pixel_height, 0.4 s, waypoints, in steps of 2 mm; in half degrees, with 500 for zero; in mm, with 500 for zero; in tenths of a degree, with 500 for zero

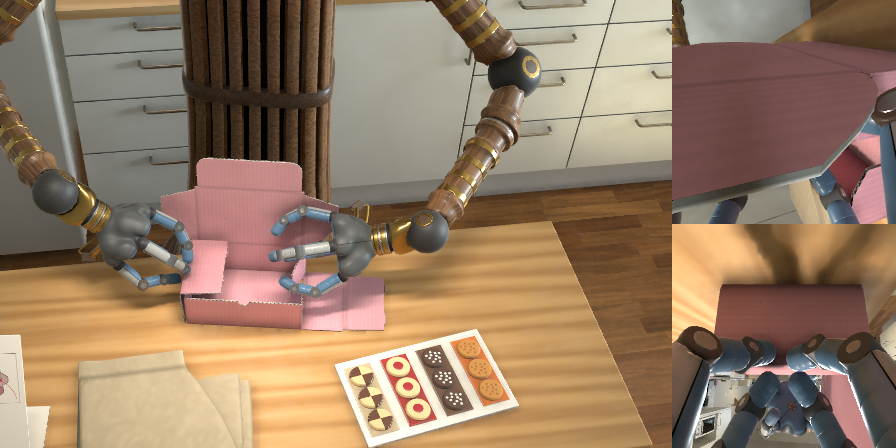R -234 1421 1269, 77 64 -3, 48 -54 69, 23, tips 0 -24 176, 17 0 173, 0 19 175, -19 0 175. L -33 1392 1278, -95 30 2, 23 71 66, 78, tips 0 49 179, 49 0 179, -1 -49 179, -48 0 179. Base. Camera 2365, 3 71 70, 100 -5 0

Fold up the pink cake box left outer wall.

R181266471500500500494t500504499i500500500m500497499r504500499 L284259482503500502502t500501500i500500500m500499501r473513500 B500500500
